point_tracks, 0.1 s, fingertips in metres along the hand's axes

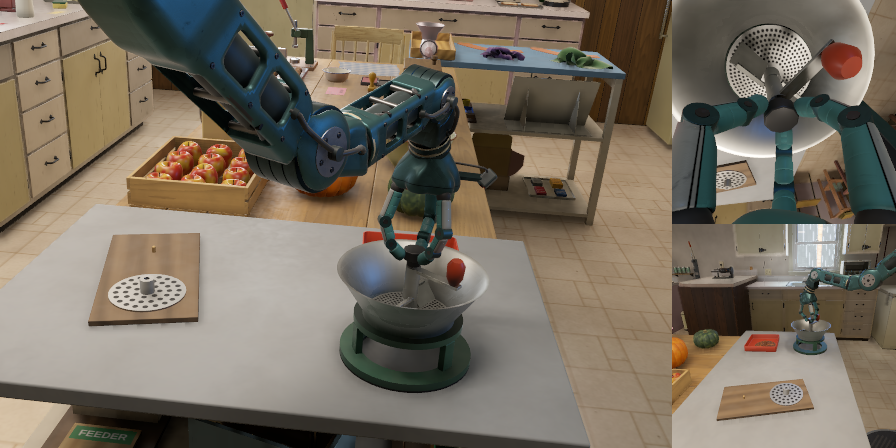R 116 40 1057, -13 97 23, -41 16 -90, 28, tips 0 -26 152, 17 10 152, -18 10 152. Base. Camera 1430, 5 -92 -40
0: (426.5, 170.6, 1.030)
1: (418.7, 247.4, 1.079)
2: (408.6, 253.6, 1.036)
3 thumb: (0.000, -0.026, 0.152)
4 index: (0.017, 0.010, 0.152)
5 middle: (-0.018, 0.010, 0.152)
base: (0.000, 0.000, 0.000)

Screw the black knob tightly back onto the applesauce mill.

0: (426.1, 169.6, 1.031)
1: (416.9, 247.3, 1.074)
2: (410.0, 251.7, 1.043)
3 thumb: (0.000, -0.019, 0.150)
4 index: (0.010, 0.006, 0.149)
5 middle: (-0.010, 0.004, 0.148)
